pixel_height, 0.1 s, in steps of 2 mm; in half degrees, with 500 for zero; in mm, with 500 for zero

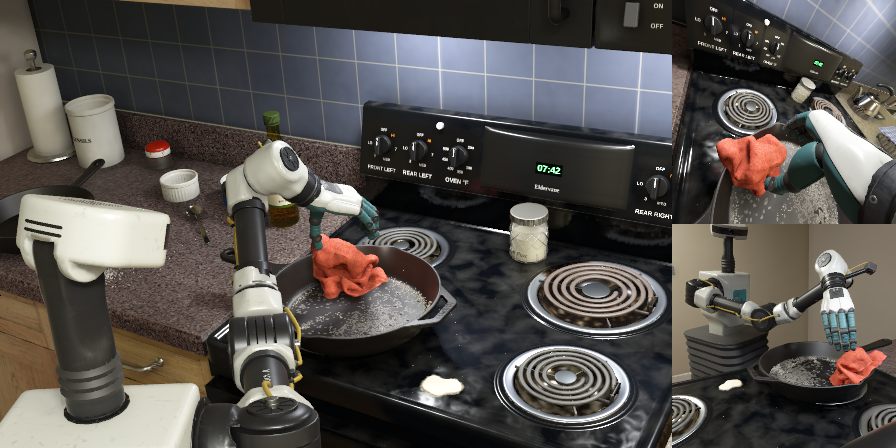R -59 758 1425, 2 98 19, 93 -9 37, 76, tips 15 2 125, 21 93 126, 4 94 125, -12 93 122, -28 95 107. Camera 1801, -4 46 89, 100 9 0

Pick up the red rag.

R343248505493512502498t500499500i500499500m500499500r500500500l500499501
